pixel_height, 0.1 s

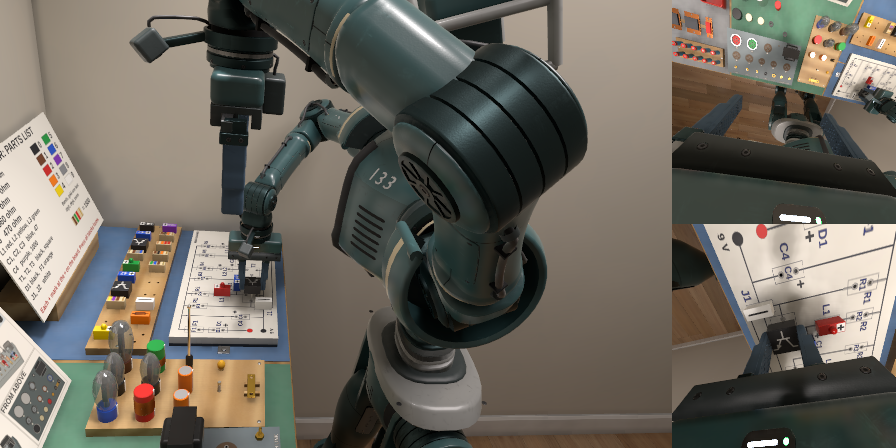R -103 660 960, 0 100 0, -99 0 -13, 35. L -81 222 516, 0 100 0, -13 0 99, 110. Base. Camera 724, 6 45 89, 99 -13 0

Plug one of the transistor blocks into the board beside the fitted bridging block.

R251284059500500500465 B500500500
